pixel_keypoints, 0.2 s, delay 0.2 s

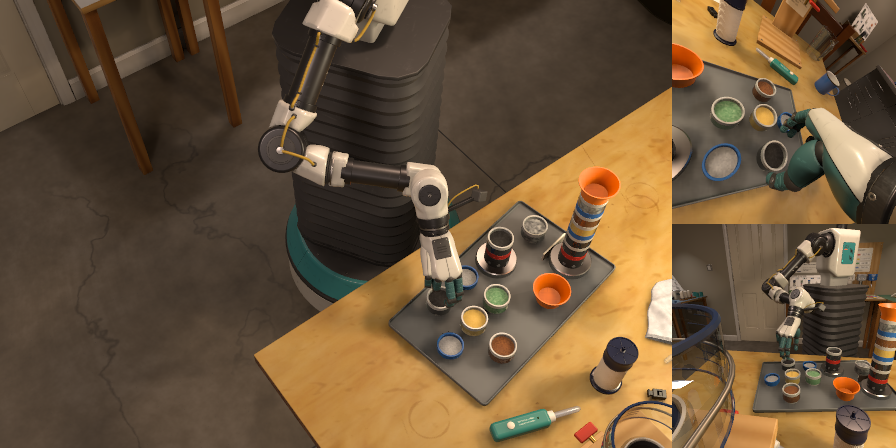R 230 125 1657, 3 58 82, 24 79 -57, 67, tips 15 5 124, 24 88 125, 6 88 125, -10 40 65, -22 39 59. Base. Camera 2257, -3 -58 -82

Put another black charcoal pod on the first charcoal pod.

R607549501597572500609619502t500499500i500500500m500500500r500500500l500500500 B500500500
